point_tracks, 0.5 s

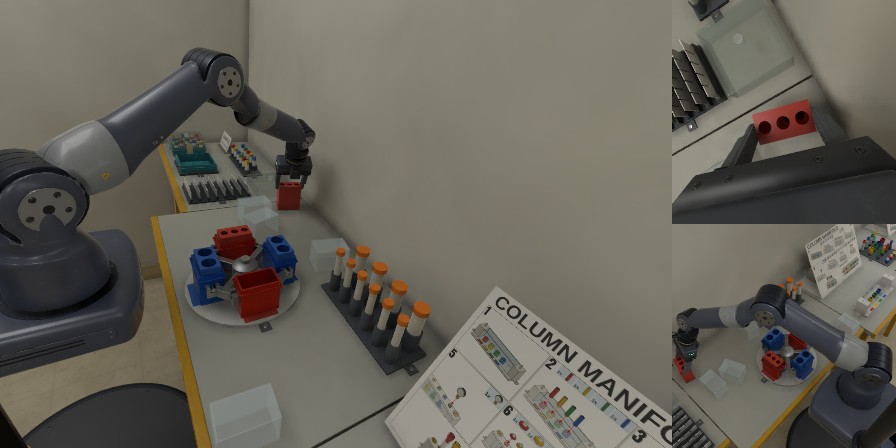R -160 -135 1130, -25 57 78, 94 -3 33, 76. Base. Camera 1363, 15 -85 -50
0: (294.1, 159.0, 1.036)
1: (274.9, 183.9, 1.114)
2: (302.2, 184.1, 1.145)
base: (0.000, 0.000, 0.000)

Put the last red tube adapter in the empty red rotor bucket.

0: (295.4, 143.6, 1.008)
1: (276.4, 170.4, 1.087)
2: (302.7, 170.9, 1.116)
